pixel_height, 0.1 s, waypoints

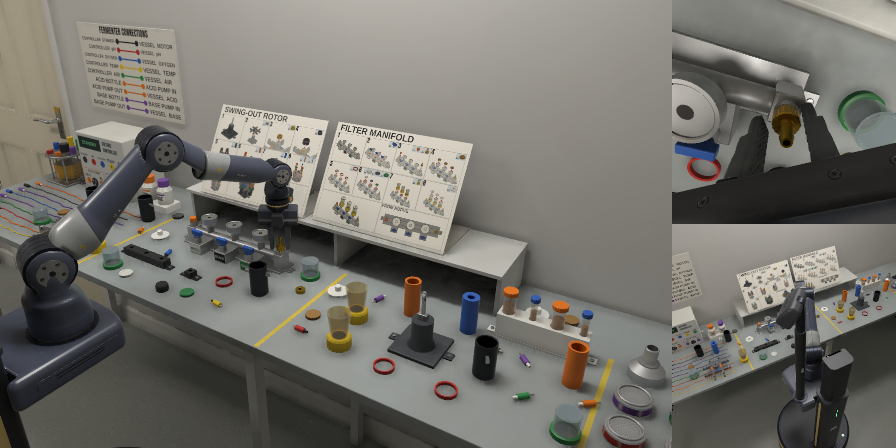R -172 774 1492, -1 100 -1, 100 1 1, 34. Base. Camera 853, 0 43 90, 100 1 0

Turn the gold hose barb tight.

R279243080500500500481 B500500500
